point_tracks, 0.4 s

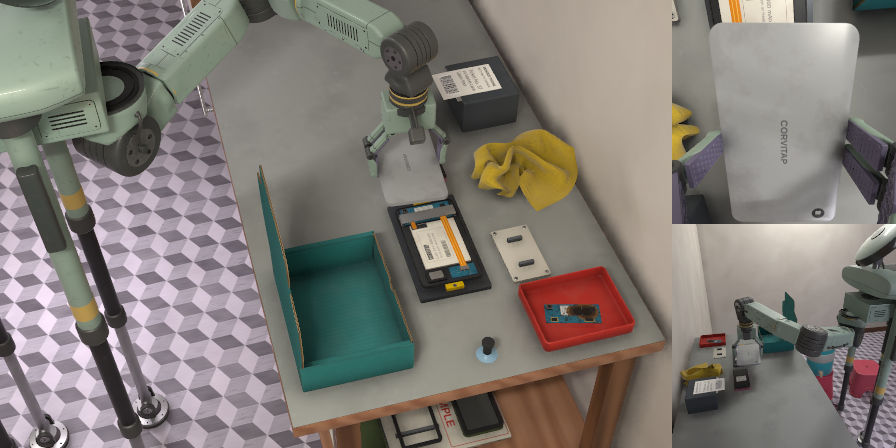R 124 -107 1751, 4 68 73, -99 13 -7, 107. Base. Camera 1303, -5 -68 -73
0: (407.0, 109.1, 1.663)
1: (441.6, 156.9, 1.755)
2: (370.0, 166.3, 1.746)
base: (0.000, 0.000, 0.000)

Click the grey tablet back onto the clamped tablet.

0: (435.3, 148.1, 1.619)
1: (466.9, 194.0, 1.713)
2: (399.6, 205.9, 1.701)
